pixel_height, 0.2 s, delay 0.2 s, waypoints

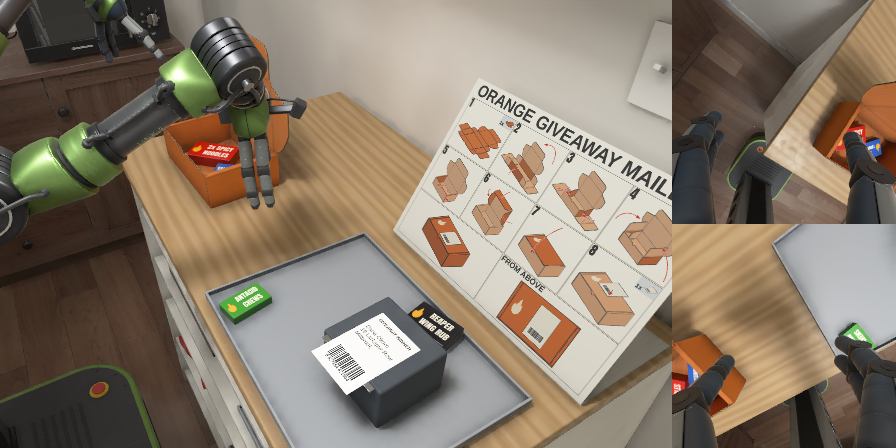R -114 479 738, 10 99 1, 6 1 -100, 110, tips 0 -64 145, 12 63 147, -12 64 147. L -439 443 1164, 26 95 15, 87 -17 -46, 126, tips 0 76 146, 12 -74 147, -12 -74 147. Base. Camera 624, 0 62 79, 100 -1 0

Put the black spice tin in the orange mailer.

R308202152499493500501t500500500i500500500m500500500 L133053181501501500499t500500500i500500500m500500500 B500500500
